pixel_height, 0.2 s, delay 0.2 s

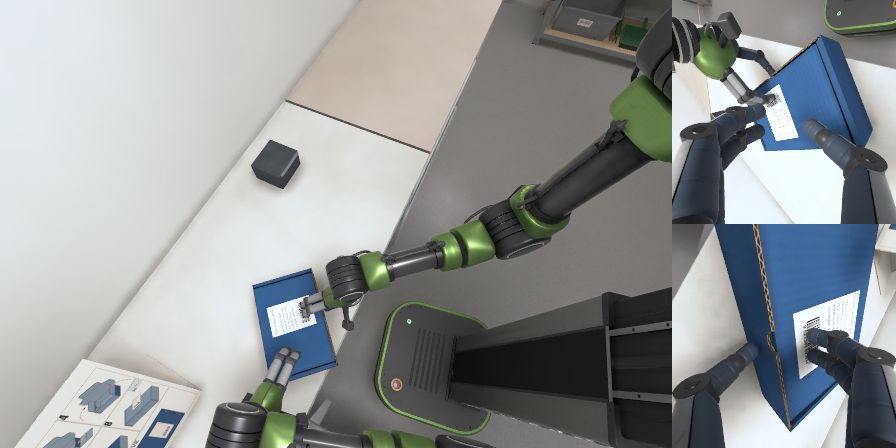R -82 837 146, -59 79 -16, -76 -61 -20, 49, tips 0 -36 146, 12 31 145, -12 31 146. L -129 731 10, 23 73 64, -25 68 -69, 37, tips 0 28 145, 12 -27 147, -12 -27 146. Base. Camera 903, -4 91 42, 100 4 0

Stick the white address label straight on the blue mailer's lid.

R297314057501500496486t500500500i500493500m500493500 L327405171510483496499t500500500i500499500m500500500 B500500500
